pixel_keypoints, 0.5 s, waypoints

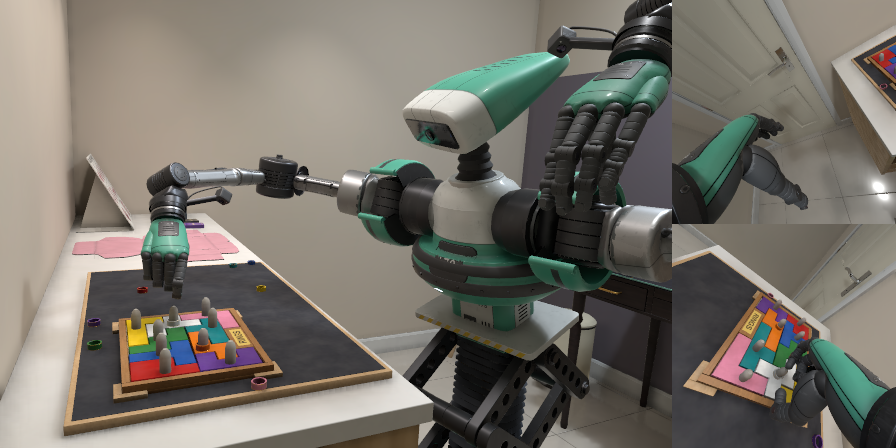R -279 128 877, -4 99 16, 29 16 -94, 19, tips 17 23 106, 17 71 108, 6 44 72, -10 41 63, -22 39 57. L 244 -28 492, -4 99 16, 77 -7 63, 96, tips 15 12 123, 21 -106 124, 4 -106 125, -13 -107 122, -28 -104 102. Base. Camera 348, 4 -99 -16

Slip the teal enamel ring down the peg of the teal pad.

R372483708373561704370569705t500500500i500500500m500500502r500500503l501500503 L759269502769454501715460501 B500500500
